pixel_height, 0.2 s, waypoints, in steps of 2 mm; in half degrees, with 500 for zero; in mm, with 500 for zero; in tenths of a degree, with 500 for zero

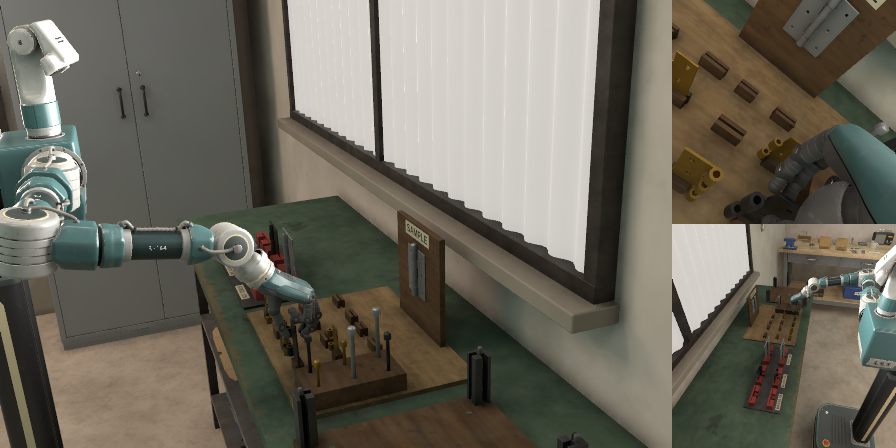R -113 619 1198, 0 100 0, 95 0 32, 17, tips 15 31 125, 23 63 125, 7 62 125, -10 40 66, -22 39 60. Base. Camera 1490, -2 33 95, 100 6 0

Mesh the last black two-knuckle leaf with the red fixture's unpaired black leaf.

R294329436500500500488t500507500i501493500m500494500l500500500 B500500500
